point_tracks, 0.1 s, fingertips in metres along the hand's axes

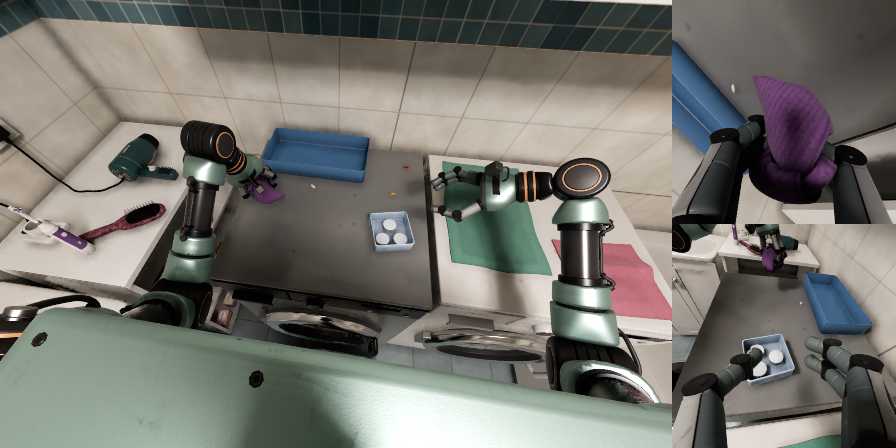R 239 -65 573, -79 4 61, 22 -91 35, 46, tips 0 -32 145, 12 30 147, -12 30 147. L -199 -101 684, 16 23 96, -76 65 -3, 8, tips 0 15 145, 12 -9 146, -12 -10 146. Base. Head 9 57. Camera 1482, 0 -54 -84
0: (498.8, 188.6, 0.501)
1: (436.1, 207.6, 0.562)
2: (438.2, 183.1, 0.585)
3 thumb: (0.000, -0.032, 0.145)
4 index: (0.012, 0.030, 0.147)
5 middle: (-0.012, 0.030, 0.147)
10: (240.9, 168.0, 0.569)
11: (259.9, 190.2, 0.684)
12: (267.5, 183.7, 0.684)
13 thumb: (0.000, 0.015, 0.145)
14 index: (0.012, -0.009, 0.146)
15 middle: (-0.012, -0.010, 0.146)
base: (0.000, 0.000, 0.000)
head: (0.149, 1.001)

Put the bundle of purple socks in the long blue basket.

0: (498.8, 188.7, 0.501)
1: (436.1, 207.6, 0.562)
2: (438.2, 183.0, 0.585)
4 index: (0.012, 0.031, 0.147)
5 middle: (-0.012, 0.031, 0.147)
10: (241.5, 164.3, 0.565)
11: (262.2, 185.3, 0.681)
12: (266.4, 179.3, 0.682)
13 thumb: (0.000, 0.008, 0.142)
14 index: (0.012, -0.004, 0.144)
15 middle: (-0.012, -0.005, 0.145)
head: (0.147, 1.000)
